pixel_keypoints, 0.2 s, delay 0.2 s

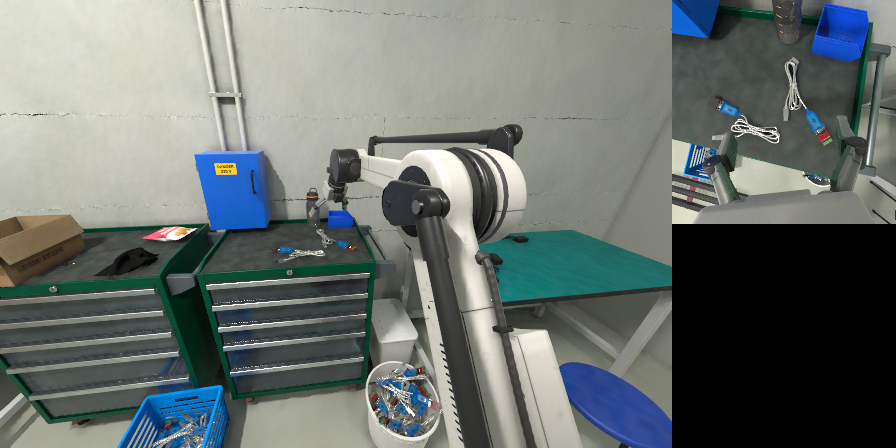R -32 -44 914, -22 64 74, 89 -18 42, 126. Base. Head -12 23. Camera 1359, 0 -92 -38

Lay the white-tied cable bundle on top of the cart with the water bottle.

R498446475475485476508476477 B500500500
